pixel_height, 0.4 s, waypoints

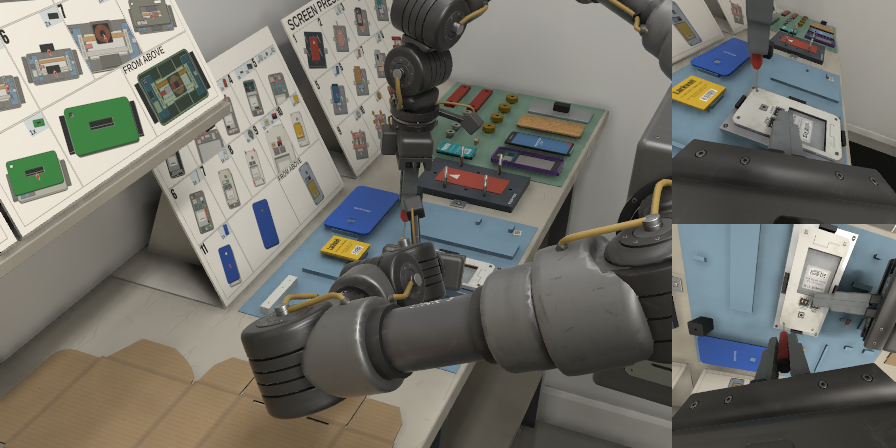R 132 722 1384, 0 100 0, 4 0 -100, 14. L 166 789 1315, 21 42 88, 97 0 -23, 0. Base. Camera 823, 2 49 87, 100 -4 0

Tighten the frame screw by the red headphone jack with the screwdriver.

R407196103500555500486 L428264028498500500501
